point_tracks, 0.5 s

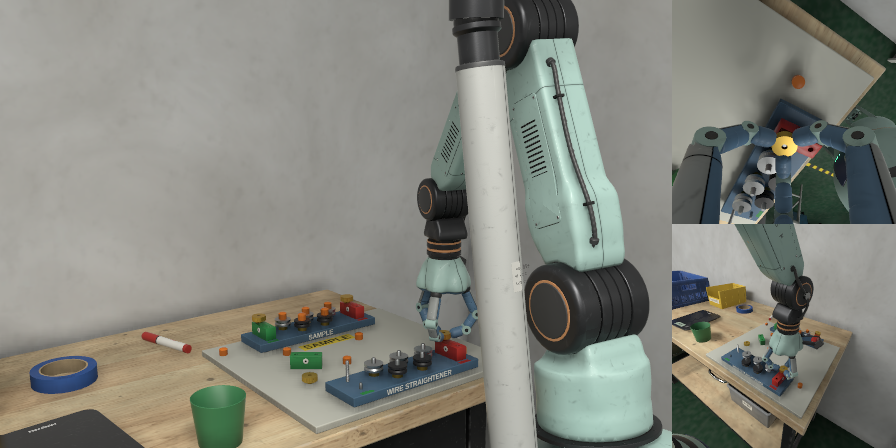R 191 202 1309, 2 98 19, 54 15 -83, 22, tips 0 -18 132, 16 9 132, -17 9 132. Base. Camera 509, -2 -98 -19
0: (442.7, 271.2, 1.287)
1: (434.4, 333.4, 1.326)
2: (450.0, 339.9, 1.292)
3: (0.000, -0.018, 0.132)
4: (0.016, 0.009, 0.132)
5: (-0.017, 0.009, 0.132)
base: (0.000, 0.000, 0.000)

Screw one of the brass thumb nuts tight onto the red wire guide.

0: (442.2, 270.6, 1.288)
1: (428.3, 334.3, 1.320)
2: (455.6, 337.7, 1.300)
3: (0.000, -0.023, 0.132)
4: (0.019, 0.011, 0.132)
5: (-0.020, 0.011, 0.132)
